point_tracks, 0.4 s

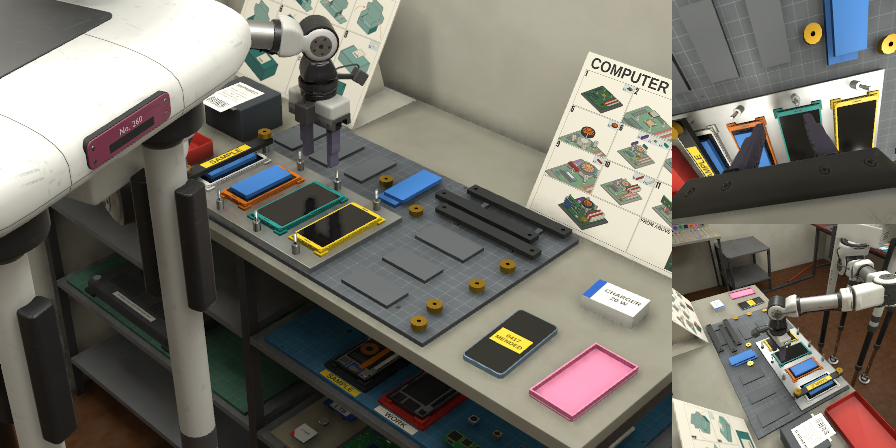R -28 -126 2018, 2 84 54, 70 37 -61, 53. Base. Camera 1929, -2 -84 -54
0: (317.8, 92.6, 1.953)
1: (305.5, 146.2, 2.040)
2: (333.6, 159.8, 1.996)
base: (0.000, 0.000, 0.000)

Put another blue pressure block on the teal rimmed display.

0: (378.0, 91.8, 1.952)
1: (363.3, 145.4, 2.039)
2: (392.8, 159.0, 1.995)
